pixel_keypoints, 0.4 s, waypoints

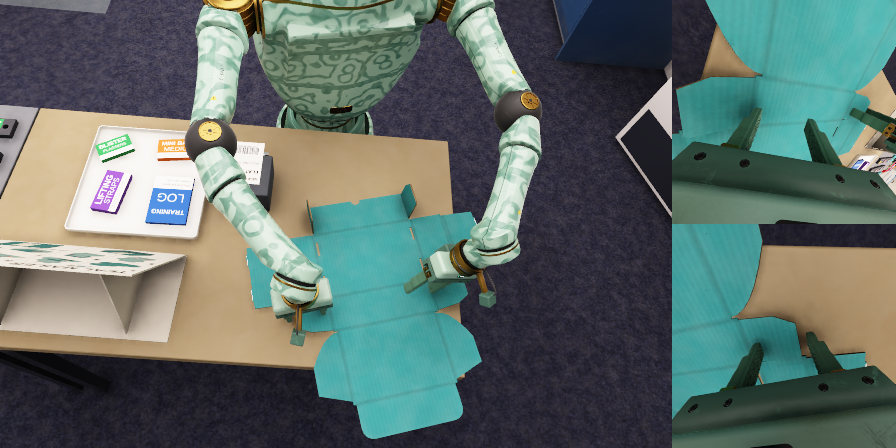R -63 185 996, 2 45 89, -98 20 -8, 61. L 182 134 1012, -51 49 70, -83 -7 -55, 60. Base. Camera 1745, 6 -46 -88

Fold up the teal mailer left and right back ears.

R478601506499622505464634506 L623557501570594501598593501 B500500500
